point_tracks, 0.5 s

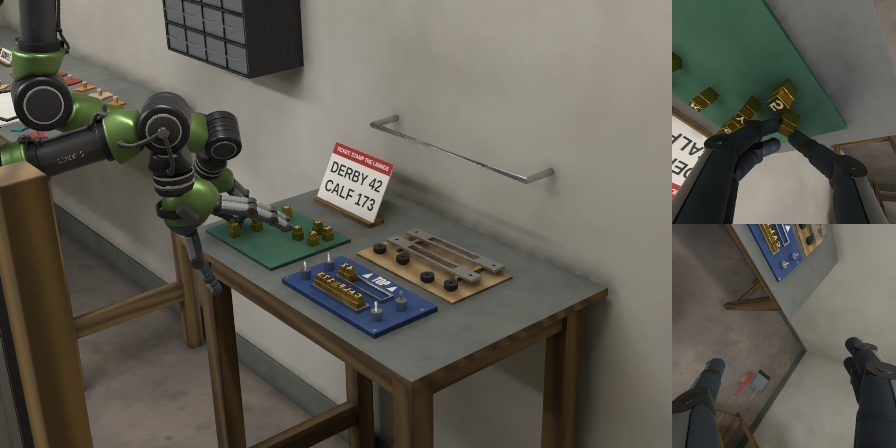R -133 44 1527, 70 62 35, 71 -67 -22, 126, tips 0 -75 146, 12 74 147, -12 74 147. L -216 -21 2159, 32 61 72, -95 20 26, 8, tips 0 13 145, 12 -13 147, -12 -10 146. Base. Camera 888, -4 -91 -41
0: (185.8, 202.1, 1.485)
1: (212.9, 284.7, 1.543)
2: (280.1, 219.9, 1.510)
3: (0.000, -0.075, 0.146)
4: (0.012, 0.074, 0.147)
5: (-0.012, 0.074, 0.147)
10: (209.2, 176.9, 2.073)
11: (226.7, 214.6, 2.163)
12: (238.7, 212.0, 2.156)
13: (0.000, 0.013, 0.145)
14: (0.012, -0.013, 0.147)
15: (-0.012, -0.010, 0.146)
base: (0.000, 0.000, 0.000)

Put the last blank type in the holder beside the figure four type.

0: (186.0, 202.1, 1.485)
1: (213.0, 284.7, 1.543)
2: (280.2, 219.9, 1.511)
10: (209.1, 161.9, 2.056)
11: (229.1, 200.2, 2.144)
12: (237.8, 198.4, 2.139)
13: (0.000, 0.008, 0.143)
14: (0.012, -0.008, 0.145)
15: (-0.012, -0.010, 0.145)
